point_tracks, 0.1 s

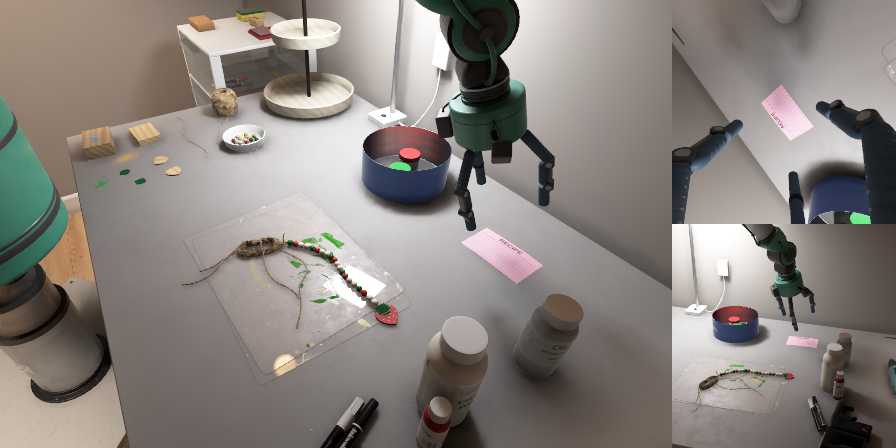R 273 -35 667, 33 72 60, -75 59 -29, 121. Camera 533, -1 -76 -66
0: (490.0, 141.8, 0.594)
1: (522.8, 178.8, 0.687)
2: (469.5, 227.0, 0.646)

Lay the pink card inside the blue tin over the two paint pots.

0: (509.2, 156.6, 0.616)
1: (528.3, 196.1, 0.717)
2: (476.0, 235.8, 0.668)
